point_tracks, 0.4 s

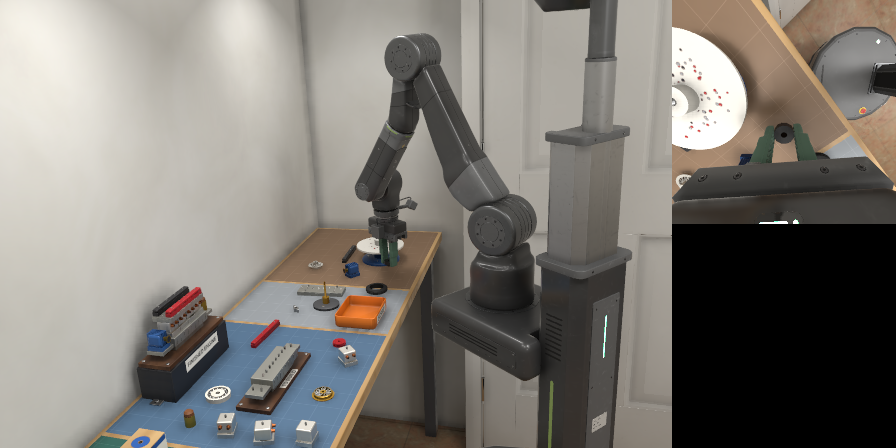R 149 102 1741, 8 95 31, 59 20 -78, 27. Camera 688, -7 -95 -31
0: (385.8, 218.6, 1.705)
1: (382.7, 257.3, 1.760)
2: (393.7, 261.4, 1.723)

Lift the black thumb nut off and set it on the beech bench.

0: (386.3, 227.9, 1.714)
1: (386.7, 267.3, 1.759)
2: (390.6, 269.4, 1.742)
